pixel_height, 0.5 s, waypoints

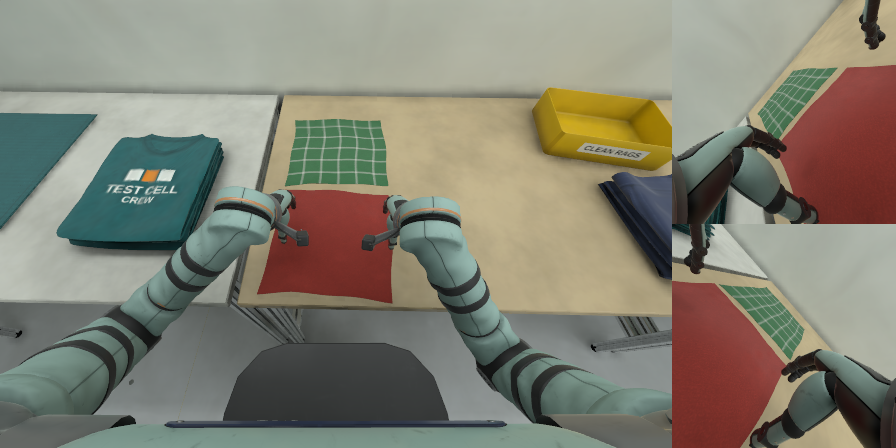R 114 460 286, 0 100 6, 2 -6 100, 72, tips 12 -3 105, 18 81 105, 4 81 105. L -104 460 300, 0 100 6, -9 6 -99, 72, tips 13 3 105, 18 -81 106, 3 -81 106. Base. Head 0 52. Camera 529, 0 84 54, 100 0 0

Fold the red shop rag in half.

R377237020493506500500t500500500i500500500m500500500 L285232021494497501501t500500500i500500500m500500500 E500499
